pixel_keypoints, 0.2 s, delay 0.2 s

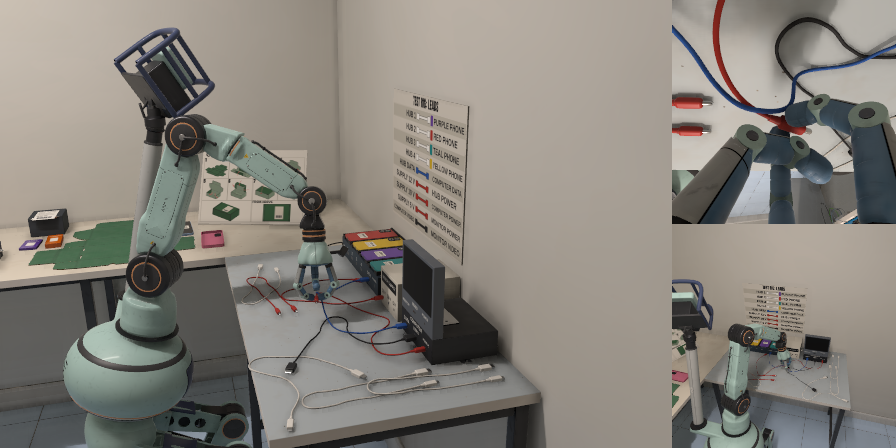R -49 191 1559, 4 100 7, 9 7 -99, 19, tips 0 28 102, 12 3 134, -12 2 134. Base. Camera 710, -2 -95 -30

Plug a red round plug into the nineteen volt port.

R488543495493612493500612506t500500499i489499494m511499494
